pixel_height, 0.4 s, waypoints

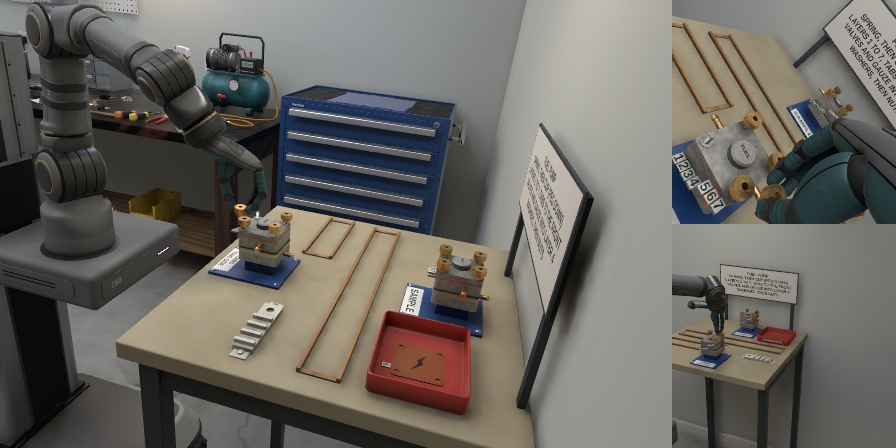R -126 286 719, 0 100 0, 100 0 4, 12, tips 13 27 104, 17 50 105, 3 52 105. Base. Camera 420, 4 39 92, 100 -9 0

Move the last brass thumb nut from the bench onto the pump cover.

R257198119501489499488t501511497i500494498m500495498 B500500500
